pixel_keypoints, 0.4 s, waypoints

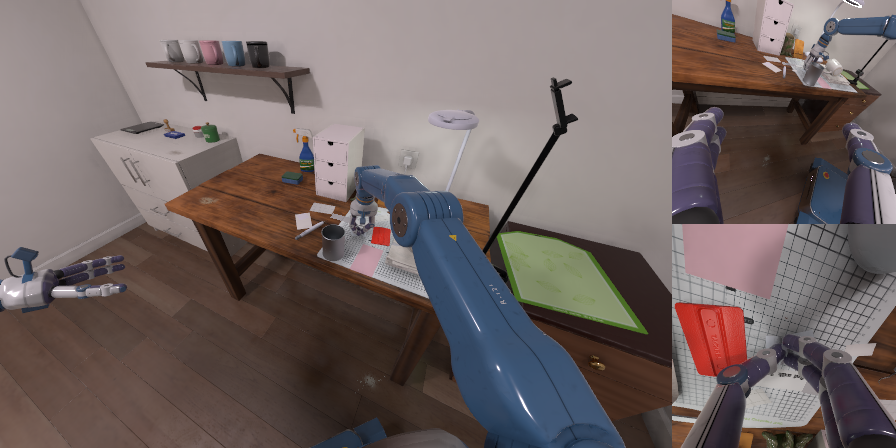R 94 23 853, -1 70 71, -100 -8 6, 0, tips 0 -6 147, 12 7 147, -12 6 148. L -497 115 513, 72 -9 68, 68 22 -70, 126, tips 0 75 145, 12 -74 147, -12 -74 147. Camera 583, 1 -77 -64

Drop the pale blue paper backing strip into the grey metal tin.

R527467482526504485521503485t500508496i500496498m500493497 L195597501282594501281557501
